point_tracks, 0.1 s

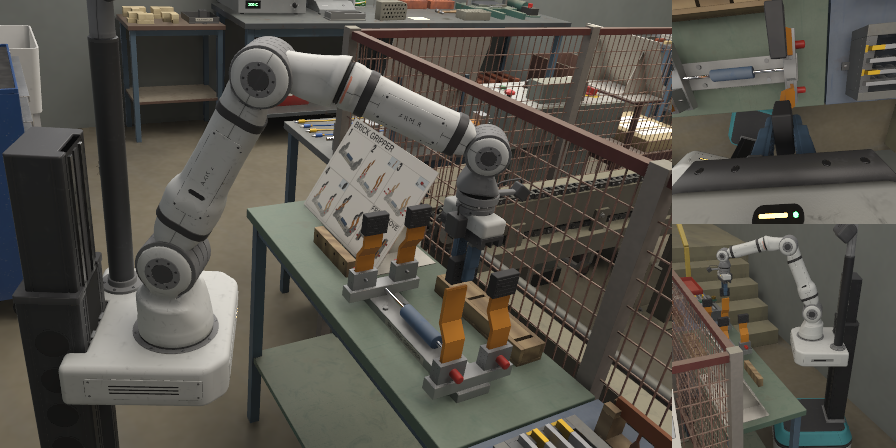R 222 80 1105, -8 89 46, 45 44 -77, 21. Base. Camera 1657, 9 -88 -46
0: (473.9, 207.6, 1.050)
1: (454.4, 263.1, 1.121)
2: (468.8, 274.8, 1.089)
base: (0.000, 0.000, 0.000)

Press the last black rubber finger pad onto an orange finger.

0: (472.0, 210.3, 1.053)
1: (456.2, 268.4, 1.116)
2: (463.3, 274.3, 1.100)
